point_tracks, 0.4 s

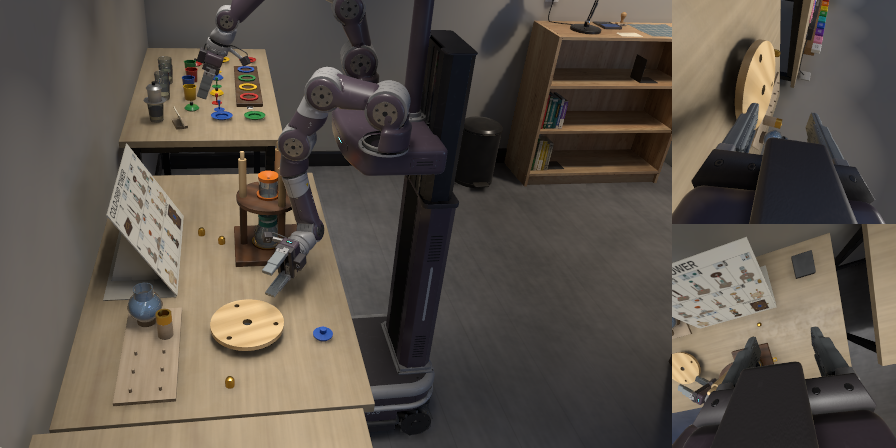R -394 -403 1921, -39 80 46, -8 -52 85, 74. L -170 149 1667, -44 59 -68, -3 -76 -65, 70. Base. Camera 1103, 6 -85 -52
0: (215.4, 51.3, 1.866)
1: (201.4, 93.8, 1.881)
2: (204.5, 82.9, 1.961)
10: (291.9, 251.6, 1.749)
11: (267.9, 267.9, 1.638)
12: (271.1, 292.3, 1.696)
base: (0.000, 0.000, 0.000)

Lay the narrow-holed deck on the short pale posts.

0: (215.4, 51.3, 1.866)
1: (201.4, 93.7, 1.881)
2: (204.5, 82.9, 1.961)
10: (289.3, 263.7, 1.771)
11: (265.5, 280.6, 1.661)
12: (268.5, 304.2, 1.719)
